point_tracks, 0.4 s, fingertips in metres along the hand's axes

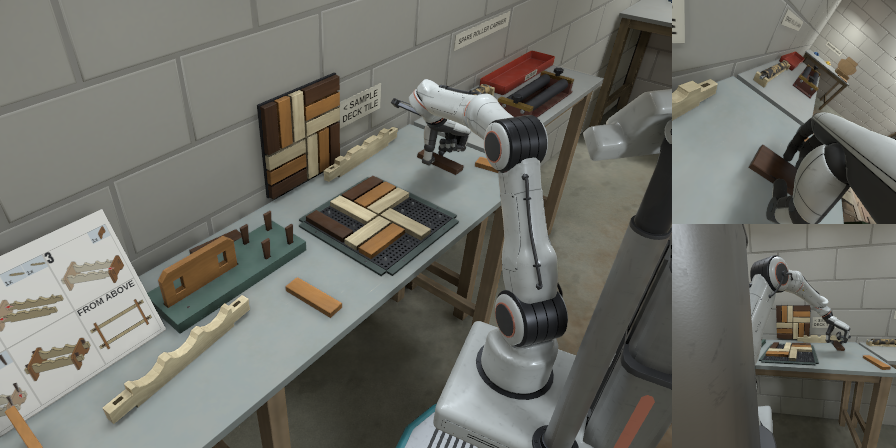R 314 -201 1691, -1 78 63, 66 -46 59, 21, tips 24 35 155, 24 92 157, 9 62 99, -14 58 88, -30 57 80. Base. Camera 1787, -1 -79 -61
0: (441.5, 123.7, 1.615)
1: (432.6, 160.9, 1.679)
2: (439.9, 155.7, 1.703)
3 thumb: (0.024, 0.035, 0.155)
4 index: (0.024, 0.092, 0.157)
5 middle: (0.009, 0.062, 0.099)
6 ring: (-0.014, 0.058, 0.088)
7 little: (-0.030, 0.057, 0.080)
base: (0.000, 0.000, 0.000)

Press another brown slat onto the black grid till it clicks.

0: (435.7, 139.5, 1.539)
1: (427.7, 176.8, 1.606)
2: (432.7, 173.4, 1.621)
3 thumb: (0.024, 0.039, 0.154)
4 index: (0.025, 0.086, 0.154)
6 ring: (-0.014, 0.058, 0.087)
7 little: (-0.030, 0.056, 0.079)
